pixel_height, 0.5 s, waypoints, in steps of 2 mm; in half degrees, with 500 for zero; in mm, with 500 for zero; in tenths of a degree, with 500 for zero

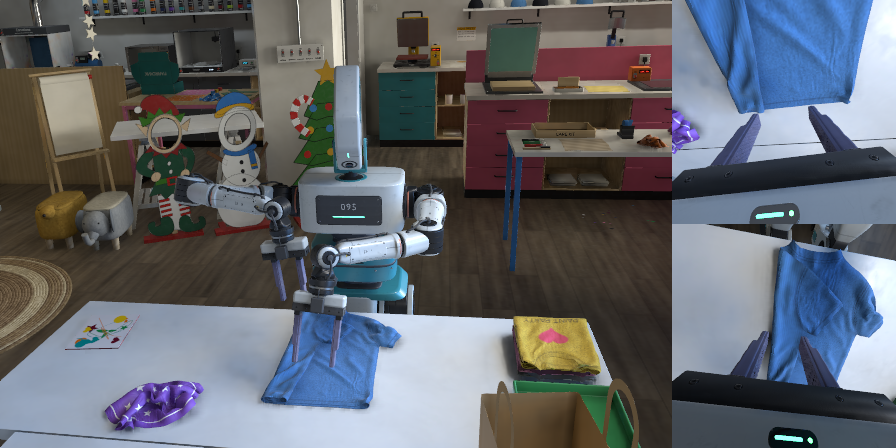R -157 826 1613, 12 98 -14, 97 -14 -18, 54. L -92 865 1335, -15 92 -35, 98 9 -17, 83. Base. Camera 1725, -1 35 94, 100 4 0

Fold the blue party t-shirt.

R289299450493500501501 L351342443508500504484 B500500500
